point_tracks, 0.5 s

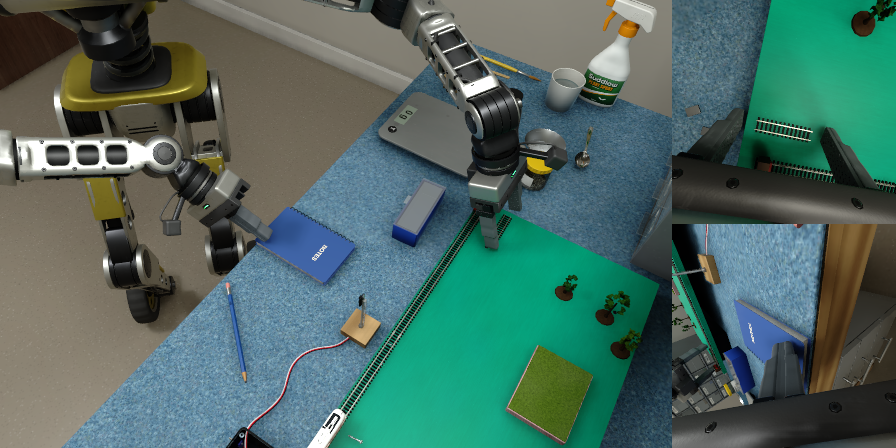R -124 15 924, 73 58 37, -61 32 72, 0. L 277 -3 892, 28 73 63, -56 65 -51, 85. Camera 770, 1 -61 -79
0: (205.1, 189.7, 0.880)
1: (265.4, 229.9, 0.917)
2: (259.4, 233.4, 0.931)
10: (496.3, 163.1, 0.816)
11: (489.3, 242.3, 0.865)
12: (515.1, 201.0, 0.918)

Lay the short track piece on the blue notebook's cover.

0: (205.8, 191.0, 0.882)
1: (265.7, 231.3, 0.920)
2: (259.6, 234.8, 0.934)
10: (495.6, 165.1, 0.818)
11: (489.7, 242.3, 0.869)
12: (513.7, 203.9, 0.918)
